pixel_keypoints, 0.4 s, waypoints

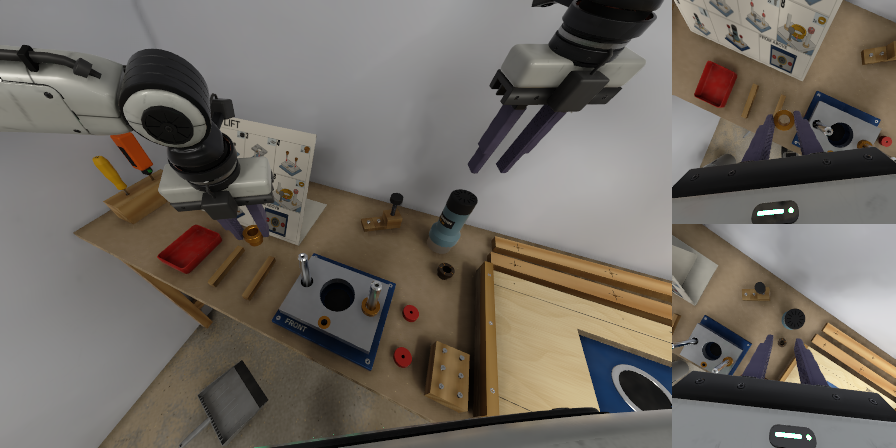R 269 -105 389, 0 52 85, 100 -1 1, 40. L -161 12 428, -5 47 88, 99 -11 11, 37. Base. Head -6 47. Camera 514, 0 -68 -73

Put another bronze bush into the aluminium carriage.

R707304500635409500669409500 L446463417464519433452520444 B500500500
